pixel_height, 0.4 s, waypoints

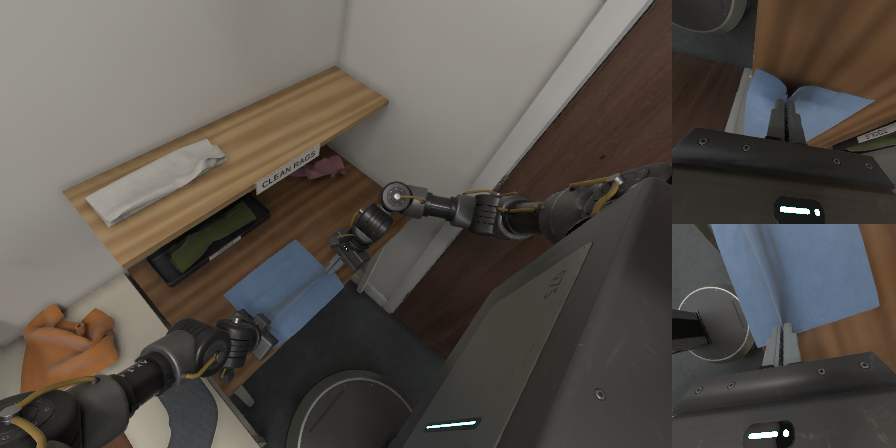R 94 821 406, -41 88 -22, -62 -9 78, 2. L -73 821 232, 21 90 39, -79 -8 61, 2. Camera 868, 11 82 56, 99 -13 0

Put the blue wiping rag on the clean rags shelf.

R322231191536498535498 L244294191533506533499
